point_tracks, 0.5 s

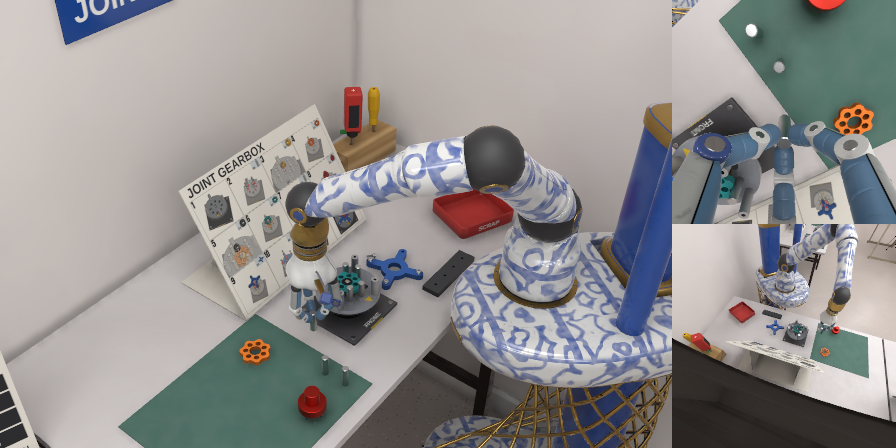R -42 163 1456, 2 78 62, -98 -12 18, 8, tips 0 -12 146, 11 6 146, -11 6 146. Base. Camera 1148, 0 -78 -62
0: (309.8, 262.4, 1.381)
1: (319.6, 312.0, 1.453)
2: (304.9, 309.8, 1.458)
3: (0.000, -0.012, 0.146)
4: (0.011, 0.006, 0.146)
5: (-0.011, 0.006, 0.146)
base: (0.000, 0.000, 0.000)

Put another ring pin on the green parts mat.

0: (298.8, 315.5, 1.361)
1: (307.1, 363.2, 1.433)
2: (296.6, 361.5, 1.437)
3: (0.000, -0.005, 0.143)
4: (0.002, 0.000, 0.141)
5: (-0.001, 0.001, 0.141)
